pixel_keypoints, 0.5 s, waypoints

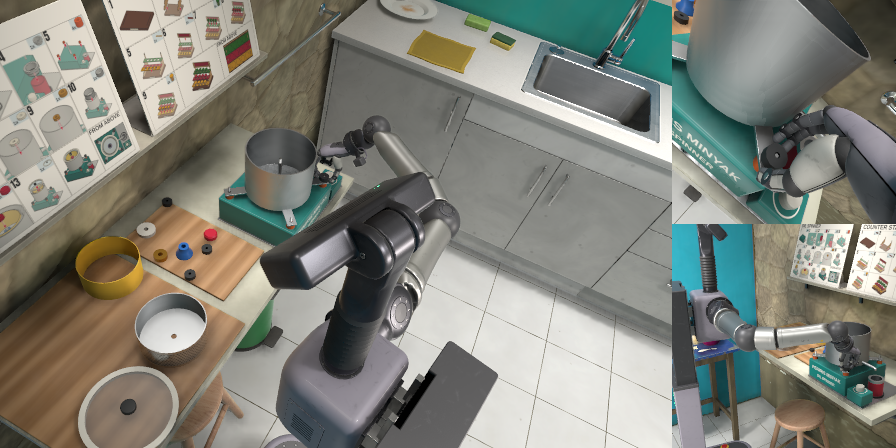R -31 -129 1333, -22 76 61, -91 -39 15, 30, tips 13 18 105, 20 61 105, 5 60 105, -8 34 55. Base. Camera 1020, 16 -66 -74

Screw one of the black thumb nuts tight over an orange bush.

R497368502498431501477422498t500500500i500500500m500500500r500500500 B500500500
